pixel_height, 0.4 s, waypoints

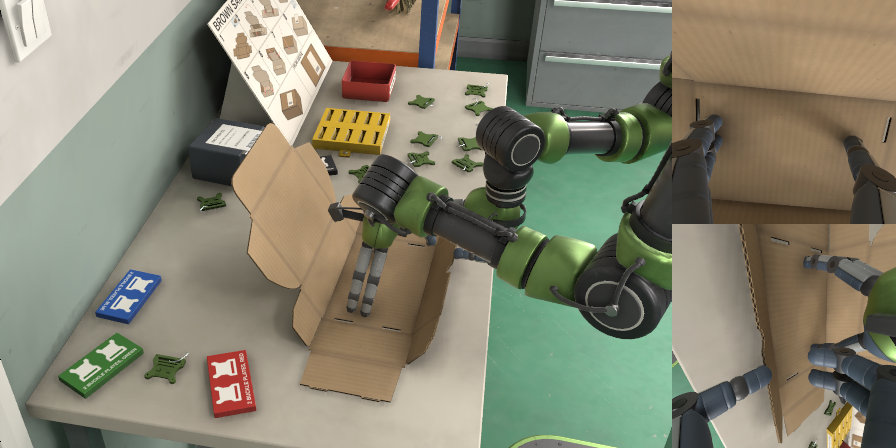R 165 807 1008, -58 80 16, -77 -61 21, 34, tips 0 -20 125, 12 31 131, -12 31 130. L 46 852 999, -16 99 3, 25 2 97, 126, tips 0 75 145, 12 -74 147, -12 -75 146. Base. Camera 868, -1 60 80, 100 1 0

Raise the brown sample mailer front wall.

R459266034500501502510t500489505i500500500m500499500 L369283002499501498492t500495503m500515505 B500500500
